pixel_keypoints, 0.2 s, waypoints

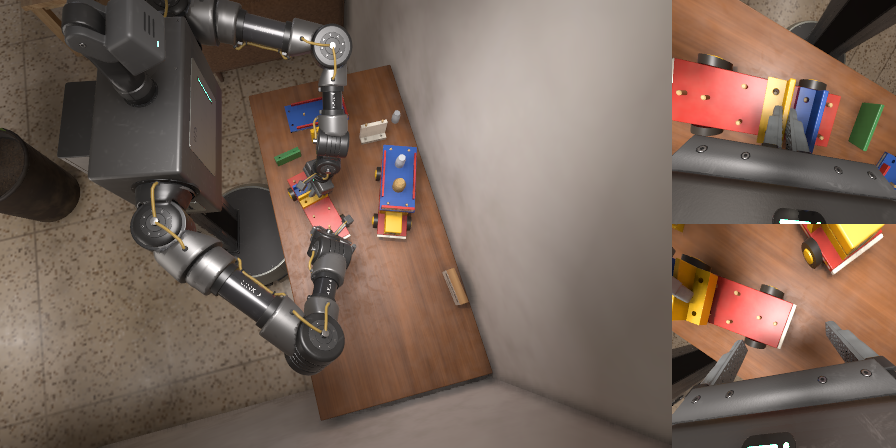R 1 46 1196, 16 -6 99, 88 46 -11, 110. L -83 -108 1274, -30 38 87, -48 -85 21, 7. Camera 1310, 0 -24 -97

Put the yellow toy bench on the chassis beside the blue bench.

R493526500 L484425504474448503476454505
